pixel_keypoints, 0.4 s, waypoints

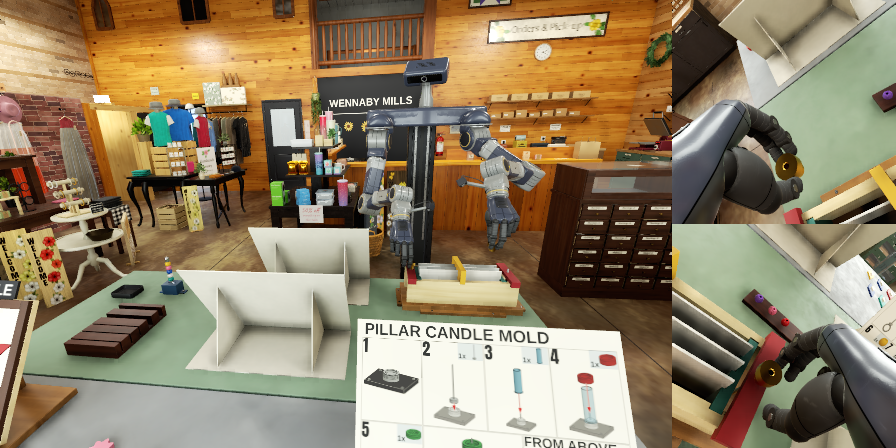R 241 126 1079, 3 95 30, -13 30 -94, 35, tips 16 23 124, 25 76 126, 6 71 126, -10 40 66, -22 39 60. L 468 57 931, 1 96 29, 14 -29 95, 21, tips 14 -27 125, 24 -62 125, 6 -64 125, -10 -43 56, -22 -42 51. Base. Camera 1446, -3 -95 -30

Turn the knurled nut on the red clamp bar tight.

R577509468575555466577563474t500500500i499495499m500499499r500500500l500500500 L659468501652525493655529509t500492499i500503499m501504498r500501500l501501501 B500500499
